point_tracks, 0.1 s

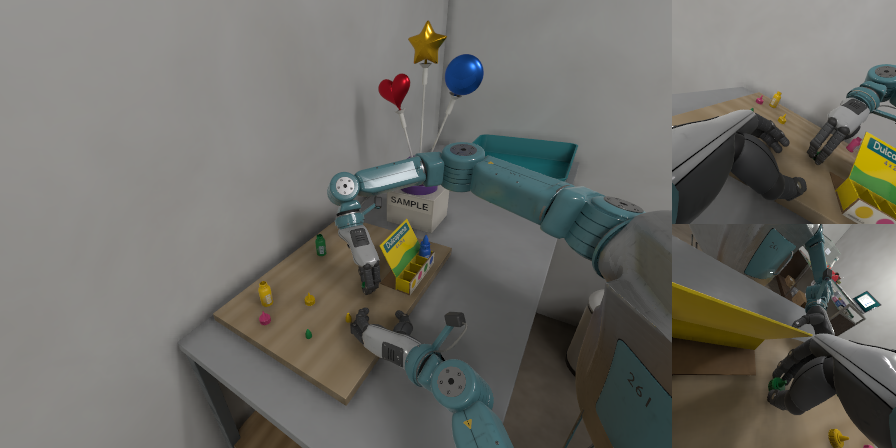R 71 136 771, 7 85 51, 26 48 -84, 16, tips 15 30 124, 24 60 126, 7 61 125. L 93 183 674, 9 -21 97, 99 -2 -10, 52, tips 15 -13 124, 21 -80 125, 4 -80 125. Base. Camera 555, -7 -86 -51
0: (364.5, 238.9, 0.709)
1: (363.3, 277.5, 0.786)
2: (368.6, 287.4, 0.756)
3: (0.015, 0.030, 0.124)
4: (0.024, 0.060, 0.126)
5: (0.007, 0.061, 0.125)
10: (384.0, 348.6, 0.557)
11: (399.3, 314.4, 0.670)
12: (363.2, 314.2, 0.678)
13: (0.015, -0.013, 0.124)
14: (0.021, -0.080, 0.125)
15: (0.004, -0.080, 0.125)
base: (0.000, 0.000, 0.000)

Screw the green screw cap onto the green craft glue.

0: (361.0, 224.7, 0.700)
1: (361.3, 267.0, 0.771)
2: (364.2, 272.7, 0.753)
3: (0.016, 0.039, 0.122)
4: (0.023, 0.056, 0.124)
5: (0.007, 0.057, 0.123)
10: (383.8, 348.7, 0.557)
11: (399.3, 314.5, 0.670)
12: (363.0, 314.3, 0.678)
15: (0.004, -0.081, 0.125)
